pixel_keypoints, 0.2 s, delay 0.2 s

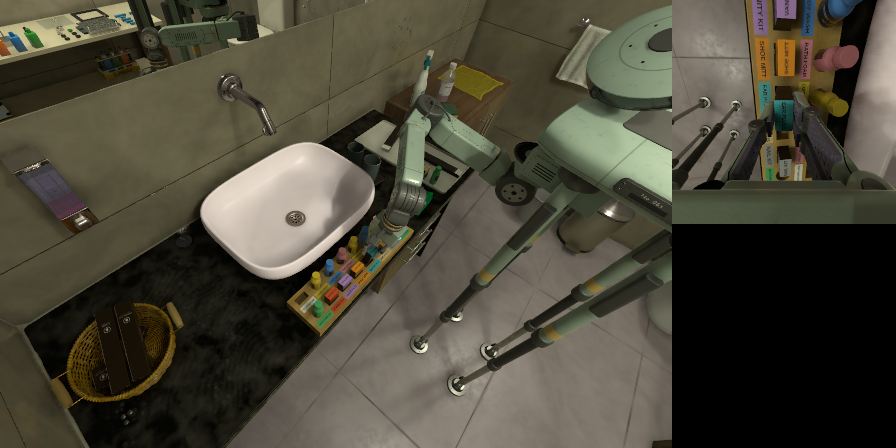R 111 83 932, -25 59 77, -73 -63 25, 20. Base. Camera 864, 7 -62 -78

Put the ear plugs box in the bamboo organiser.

R550506506539545507531535504 B500500500
